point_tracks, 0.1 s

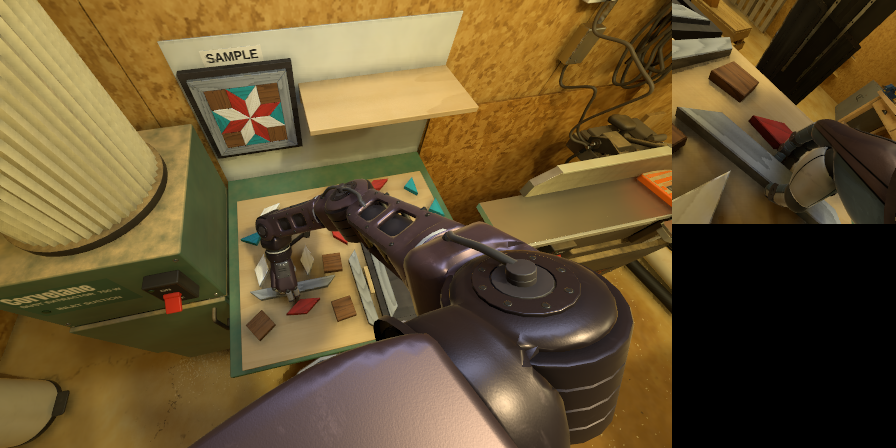R -117 174 750, 1 53 85, 21 83 -52, 22, tips 12 22 104, 20 56 105, 5 56 105, -8 33 51, -18 33 45. Base. Head -32 58. Camera 758, 0 -53 -85
0: (285.4, 269.7, 0.648)
1: (291.4, 279.3, 0.761)
2: (293.4, 293.9, 0.739)
3: (0.012, 0.022, 0.104)
4: (0.020, 0.056, 0.105)
5: (0.005, 0.056, 0.105)
6: (-0.008, 0.033, 0.051)
7: (-0.018, 0.033, 0.045)
base: (0.000, 0.000, 0.000)
head: (-0.557, 1.013)

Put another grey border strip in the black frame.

0: (284.1, 267.3, 0.636)
1: (290.8, 280.0, 0.744)
2: (292.1, 289.5, 0.730)
3: (0.014, 0.044, 0.097)
4: (0.019, 0.046, 0.102)
5: (0.005, 0.046, 0.101)
6: (-0.008, 0.034, 0.049)
7: (-0.017, 0.033, 0.044)
